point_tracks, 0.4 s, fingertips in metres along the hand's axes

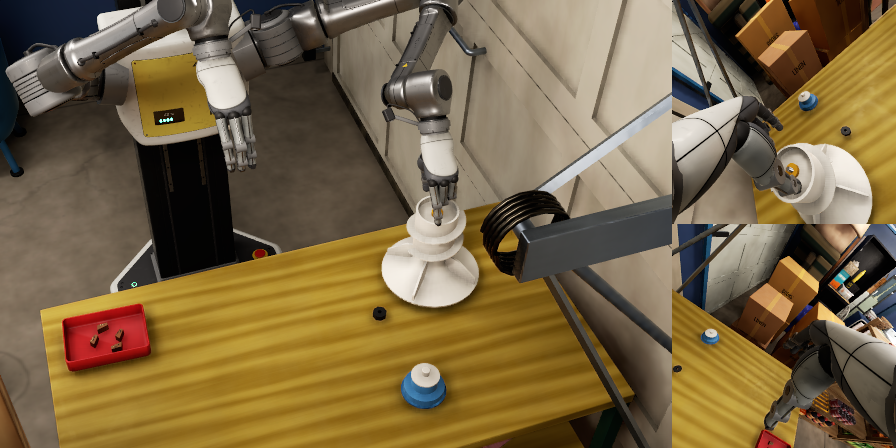R -170 -145 1584, -1 71 71, 33 67 -67, 104, tips 9 -10 133, 25 112 135, 7 113 135, -11 113 131. L 196 -45 1891, 1 71 70, -22 -69 69, 58, tips 11 -1 134, 17 -103 136, 7 -47 80, -11 -43 71. Base. Camera 1544, 1 -71 -70
0: (232.1, 82.4, 1.500)
1: (227.7, 117.9, 1.625)
2: (246.0, 161.6, 1.543)
3 thumb: (0.009, -0.010, 0.133)
4 index: (0.025, 0.112, 0.135)
5 middle: (0.007, 0.113, 0.135)
6 ring: (-0.011, 0.113, 0.131)
10: (434.0, 156.8, 1.807)
11: (424.7, 188.7, 1.918)
12: (435.6, 213.9, 1.864)
13 thumb: (0.011, -0.001, 0.134)
14 index: (0.017, -0.103, 0.136)
15 middle: (0.007, -0.047, 0.080)
16 ring: (-0.011, -0.043, 0.071)
base: (0.000, 0.000, 0.000)

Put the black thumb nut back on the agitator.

0: (231.6, 82.9, 1.499)
1: (227.5, 118.2, 1.625)
2: (245.7, 162.0, 1.542)
10: (404.2, 194.3, 1.792)
11: (396.3, 228.0, 1.895)
12: (406.5, 246.0, 1.859)
13 thumb: (0.013, -0.018, 0.134)
14 index: (0.017, -0.085, 0.135)
15 middle: (0.007, -0.047, 0.079)
base: (0.000, 0.000, 0.001)
